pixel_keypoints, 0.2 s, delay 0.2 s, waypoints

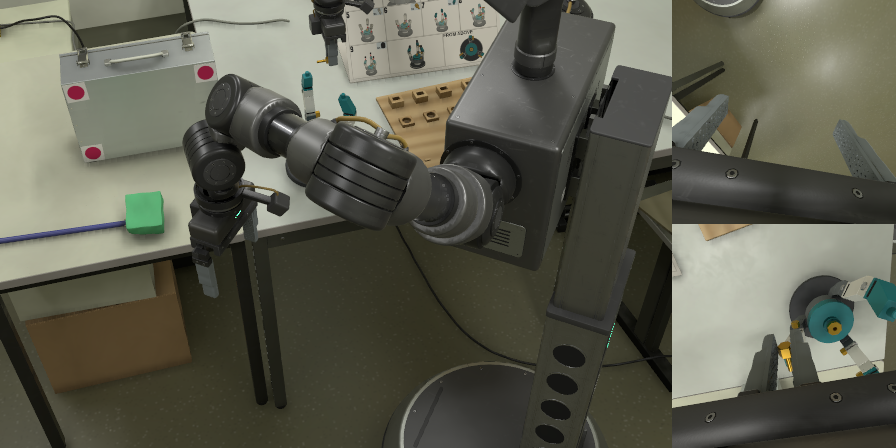R -10 -381 2113, 4 70 71, 23 69 -69, 15. L -155 54 1370, 3 70 71, -42 66 -63, 110. Base. Camera 1494, -3 -70 -71

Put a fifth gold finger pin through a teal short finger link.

R492220523492281519495289524 L385465500 B500500500
